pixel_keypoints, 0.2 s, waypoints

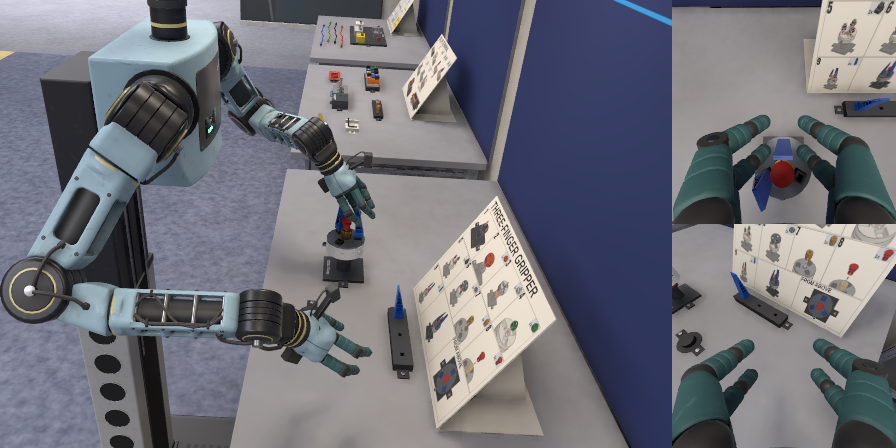R 16 214 1030, 58 35 73, 59 44 -68, 60, tips 19 -38 131, 19 38 131, -19 38 131, -19 -38 131. L 65 -28 1388, 53 74 42, -2 51 -86, 28, tips 18 22 131, 19 -22 131, -19 -23 131, -19 22 131. Base. Camera 837, 6 -86 -50

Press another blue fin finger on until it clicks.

R465660499495664498521701502t500500500i500500500m500500500r500500500 L498406490526476488525459493t500501501i500500500m500499499r500501499 B500500500
